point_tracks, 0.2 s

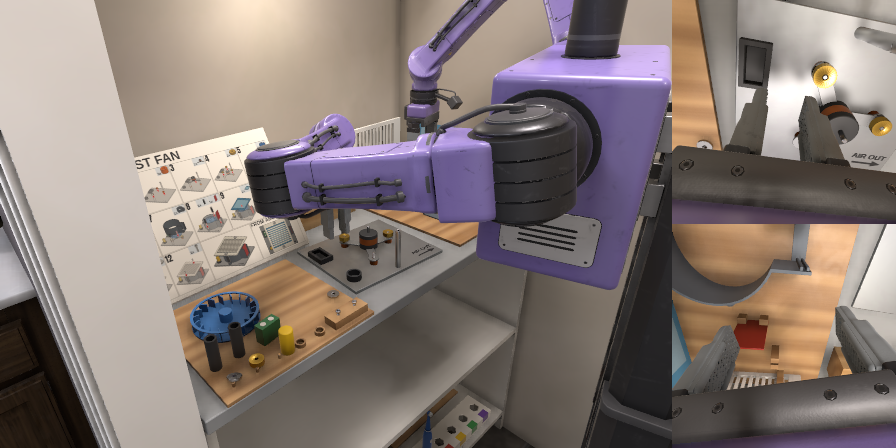R 224 -192 1170, 5 90 44, -55 39 -74, 94. L 1 12 996, 4 90 44, 81 -29 51, 32. Base. Camera 522, -5 -90 -44
0: (422.8, 102.4, 1.118)
1: (429.5, 143.5, 1.212)
2: (411.7, 155.3, 1.128)
10: (333.0, 177.5, 0.943)
11: (344.9, 225.0, 1.010)
12: (325.8, 232.1, 0.983)
base: (0.000, 0.000, 0.000)

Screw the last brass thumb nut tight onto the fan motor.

0: (422.8, 102.3, 1.117)
1: (429.5, 143.4, 1.212)
2: (411.7, 155.2, 1.128)
10: (326.3, 180.8, 0.911)
11: (337.5, 229.0, 0.981)
12: (321.2, 238.1, 0.946)
